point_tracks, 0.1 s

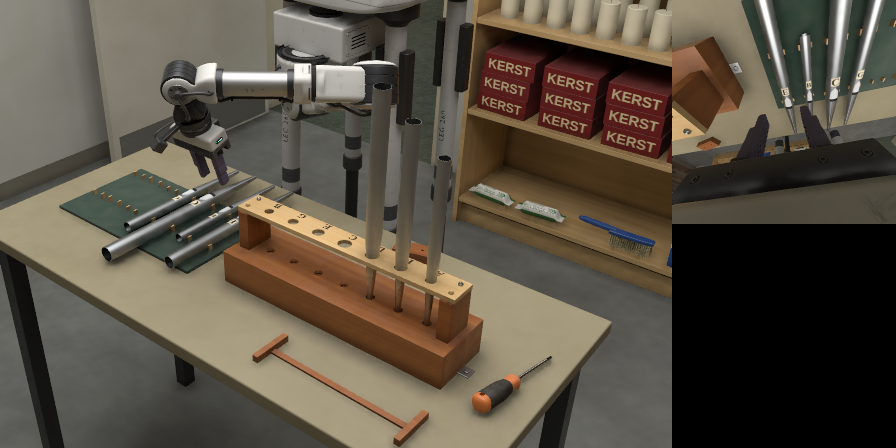R -247 -100 1661, 17 71 69, -79 -32 53, 45. Base. Camera 933, 1 -86 -51
0: (195.4, 126.4, 1.579)
1: (224.1, 177.9, 1.644)
2: (201.3, 168.7, 1.678)
base: (0.000, 0.000, 0.000)

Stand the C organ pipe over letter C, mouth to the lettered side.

0: (167.2, 141.7, 1.613)
1: (202.7, 184.7, 1.688)
2: (180.9, 175.4, 1.722)
